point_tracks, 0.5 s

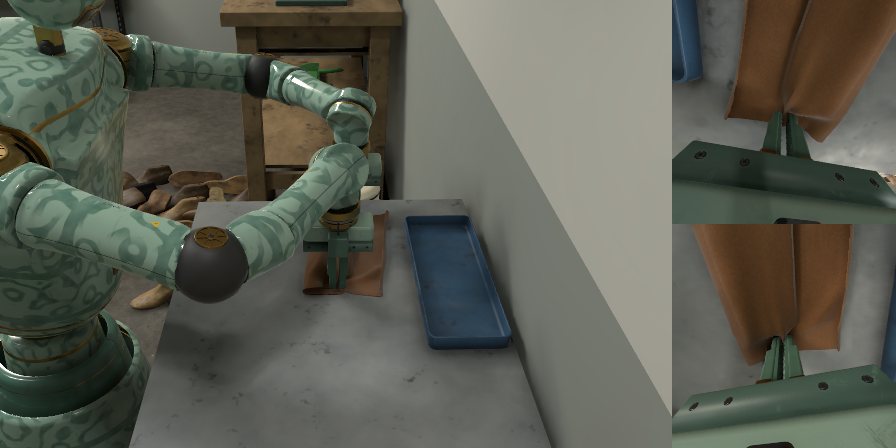R 3 94 1128, 0 84 54, 100 0 1, 5. L 28 -21 1306, 0 85 53, -100 0 0, 8. Base. Camera 704, 0 -84 -54
0: (337.0, 218.5, 1.063)
1: (329.4, 278.9, 1.128)
2: (344.0, 278.9, 1.128)
10: (350.0, 157.0, 1.242)
11: (342.1, 212.4, 1.306)
12: (356.6, 212.4, 1.306)
base: (0.000, 0.000, 0.000)

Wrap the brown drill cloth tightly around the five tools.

0: (340.4, 219.8, 1.065)
1: (332.5, 280.1, 1.130)
2: (348.2, 279.9, 1.130)
10: (352.9, 158.1, 1.244)
11: (344.9, 213.3, 1.308)
12: (359.5, 213.3, 1.308)
